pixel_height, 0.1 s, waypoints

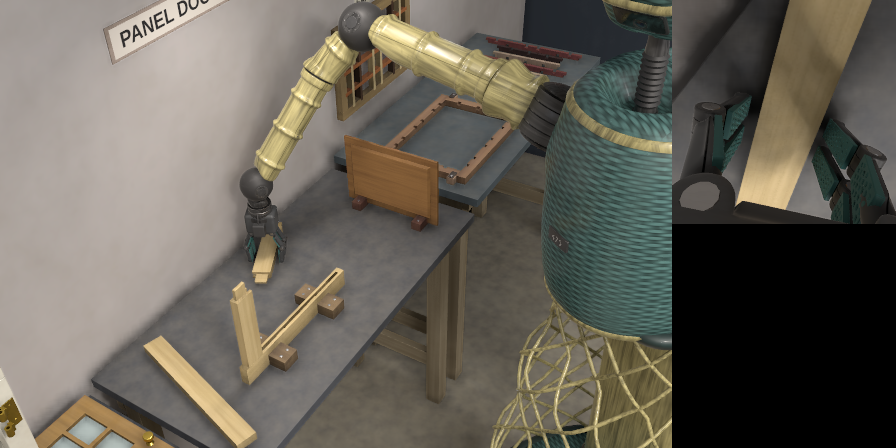R -282 1380 1683, 0 100 1, 99 0 -11, 74. Base. Camera 1397, -4 61 79, 100 7 0

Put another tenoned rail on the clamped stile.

R266252018500500500500 B500500500
